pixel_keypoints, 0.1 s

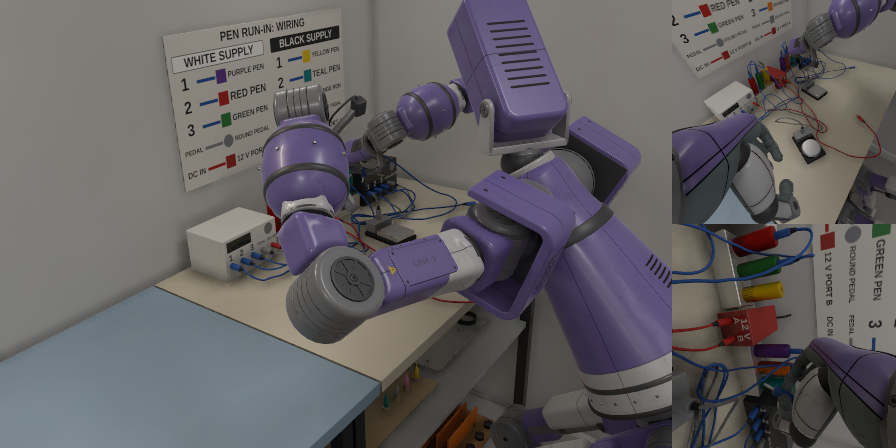R 73 -129 1580, 32 37 87, -92 -12 38, 0, tips 17 36 105, 19 55 108, 7 45 62, -10 43 56. L 20 -18 1057, 47 84 27, 33 12 -94, 15, tips 17 -26 107, 17 -68 108, 6 -44 74, -10 -40 66. Base. Camera 1456, -5 -92 -40

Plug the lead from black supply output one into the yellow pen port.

R514391489526420495518420493t501509496i502490494m500500499r500499500 L477389500514484502508481498t500500500i500500500m500500500r500500500 B500500500
